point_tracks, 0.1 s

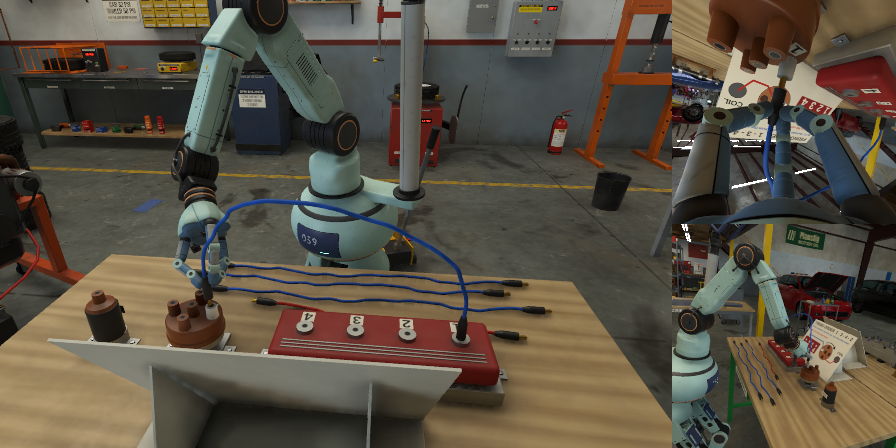R -218 95 708, 28 84 -46, 96 -27 10, 6, tips 0 -22 145, 4 0 146, -5 2 147. Base. Camera 555, -1 -90 -44
0: (202.5, 219.8, 0.764)
1: (204.1, 278.9, 0.707)
2: (218.5, 274.8, 0.710)
3: (0.000, -0.022, 0.145)
4: (0.004, 0.000, 0.146)
5: (-0.005, 0.002, 0.147)
base: (0.000, 0.000, 0.000)

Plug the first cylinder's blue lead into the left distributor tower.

0: (202.6, 220.9, 0.764)
1: (200.0, 281.4, 0.707)
2: (223.0, 274.9, 0.711)
3: (0.000, -0.005, 0.137)
4: (-0.022, -0.013, 0.125)
5: (0.022, -0.013, 0.125)
